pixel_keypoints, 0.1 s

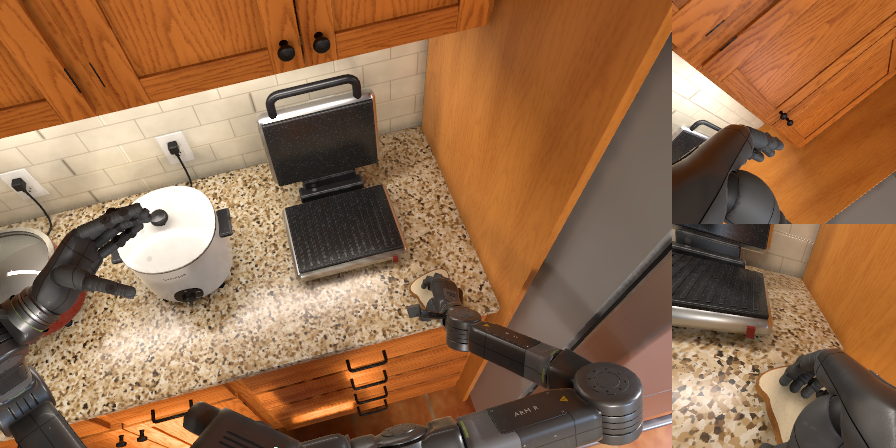R 218 189 1277, -24 37 90, 20 -89 42, 65, tips 15 7 124, 21 87 126, 4 87 125, -13 87 122, -28 89 109. L -274 35 699, 99 -13 -11, 7 90 -42, 96, tips 15 12 123, 21 -106 124, 4 -106 125, -13 -107 122, -28 -104 102. Camera 1232, -9 -52 -85

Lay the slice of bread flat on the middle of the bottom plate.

R615609489590652490595602490t500500500i500500500m500500500r500500500l500500500 L214554499
